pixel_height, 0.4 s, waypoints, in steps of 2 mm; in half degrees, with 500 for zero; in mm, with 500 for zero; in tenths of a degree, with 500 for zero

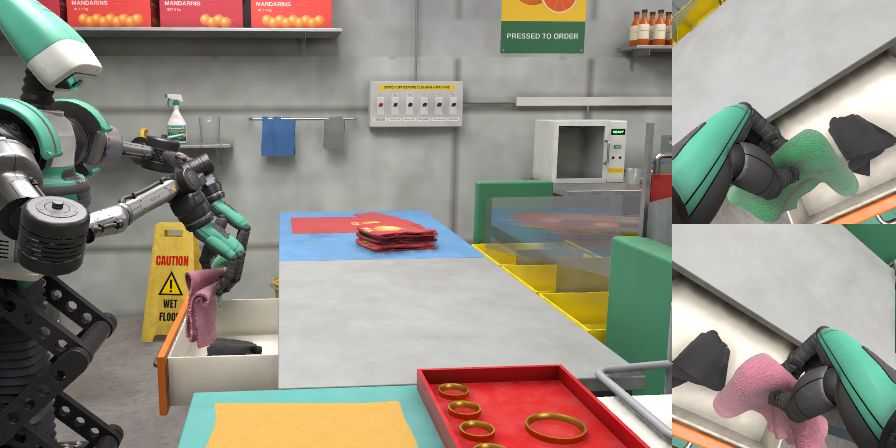R -233 360 1364, -18 98 10, 98 18 8, 7, tips 14 26 125, 21 49 125, 4 49 126, -13 48 122, -28 49 109. L -252 357 1593, -17 98 -14, -98 -18 -7, 7, tips 14 -26 124, 21 -48 125, 2 -48 126, -13 -47 122, -28 -49 109. Base. Camera 1240, 0 17 99, 100 0 0

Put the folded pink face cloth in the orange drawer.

R226343378500500500493t506543480i497478488m501488493r500500499l500500500 L232310380499499500493t506458481i498522488m503511493r500501500l500500500 B500500500
